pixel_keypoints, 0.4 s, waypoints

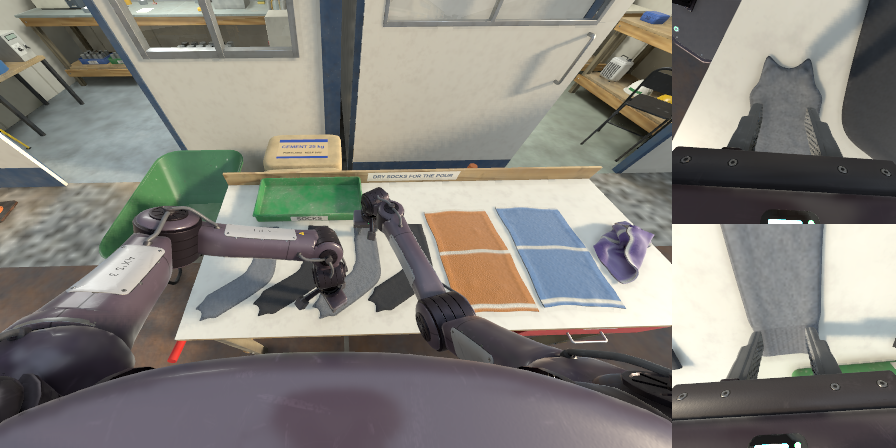R 116 27 851, 0 46 89, -100 0 0, 45. L -18 237 702, 0 58 81, -54 -68 49, 45. Base. Head 0 54. Camera 1572, 0 -58 -81

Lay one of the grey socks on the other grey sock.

R532493527537514524520514524 L491596534488602529498628531 B500500500
